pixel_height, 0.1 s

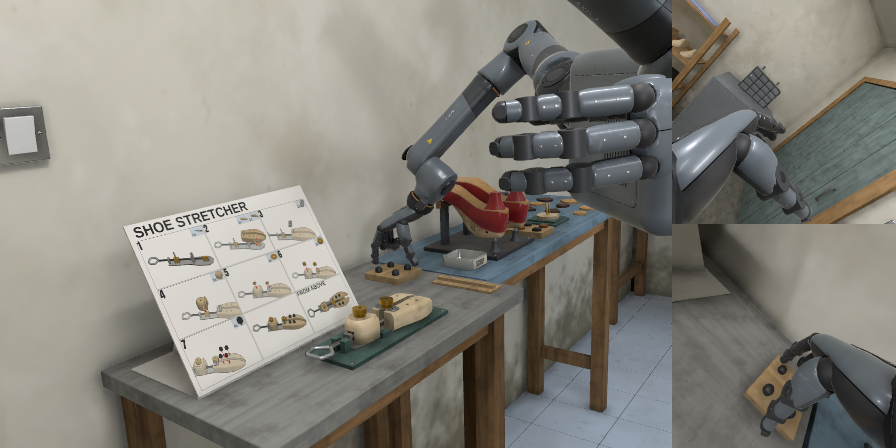R 115 411 1436, -1 100 1, -88 -1 48, 56, tips 17 -4 123, 28 93 126, 6 44 75, -13 41 67. L 144 35 474, -89 5 45, 45 -1 89, 96, tips 17 13 122, 29 -106 123, 6 -107 125, -18 -107 121. Base. Camera 465, -1 22 98, 100 6 0

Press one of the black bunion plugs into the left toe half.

R394260049500500500498t500499500i500498499m500500499r500499500 L529121430m500500500 B500500500
